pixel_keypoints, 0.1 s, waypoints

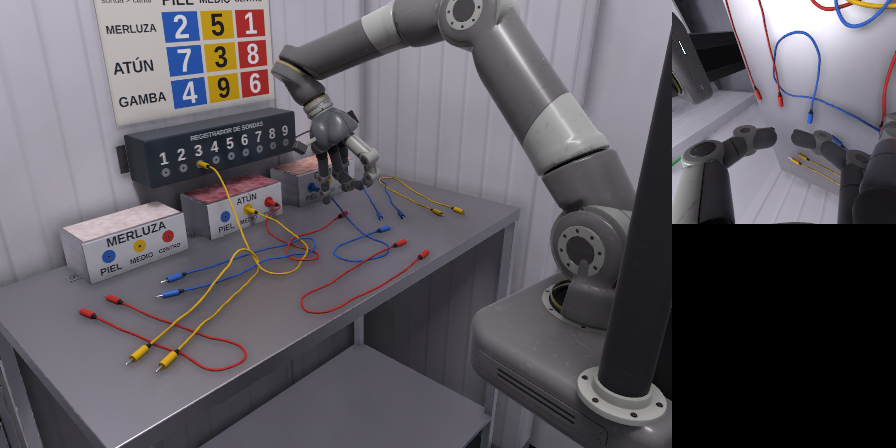R 62 -80 1103, 51 85 12, -45 15 88, 17, tips 0 -21 158, 30 125 157, 0 19 160, -30 125 157. Base. Camera 475, -2 -92 -39

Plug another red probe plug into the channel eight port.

R500373503535443500524450505t500499501m500500500r500500500 B500500500
